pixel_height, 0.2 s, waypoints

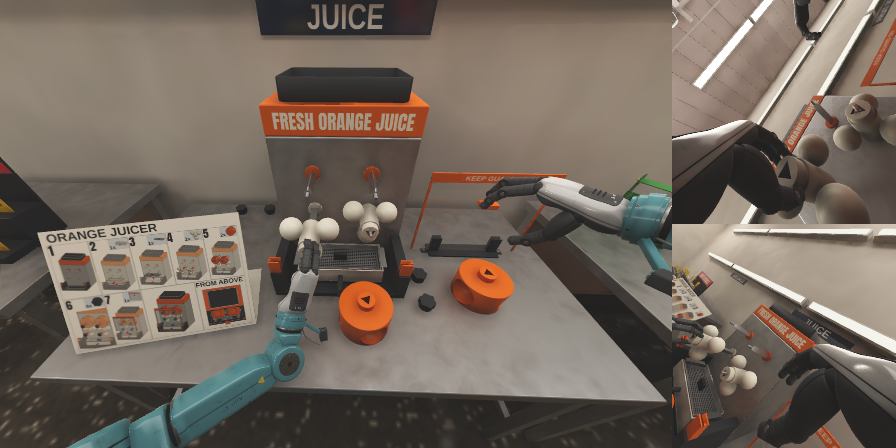R 299 253 318, -35 82 46, -48 -58 66, 63, tips 15 8 124, 24 85 125, 6 86 125. L -67 393 374, -4 -7 100, -31 95 6, 36, tips 15 -20 124, 24 -72 125, 6 -71 125. Base. Head 3 39. Camera 594, 0 63 77, 100 0 0

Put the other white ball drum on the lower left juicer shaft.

R502219342500500500501t500499500i500501500m500500500 L306251202500500500485t502476494i499511497m501510497 B500500500 E499500
